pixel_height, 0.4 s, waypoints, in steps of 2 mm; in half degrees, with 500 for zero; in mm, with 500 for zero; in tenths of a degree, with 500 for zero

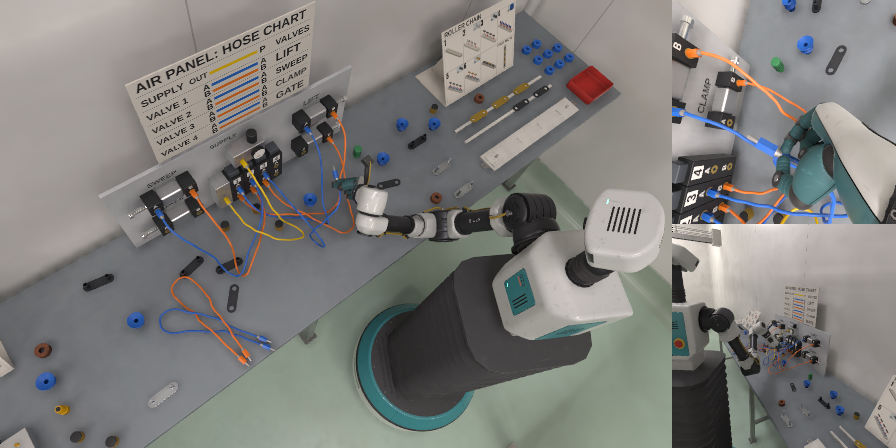R 137 1226 725, -77 54 35, 64 55 55, 0, tips 17 37 106, 19 53 108, 7 45 62, -10 43 56, -22 42 51. Base. Camera 2301, 10 90 43, 99 -11 0

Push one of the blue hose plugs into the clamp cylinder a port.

R331172498497489476500t501510495i501492495m500499501r500501500l501499500 B500500500
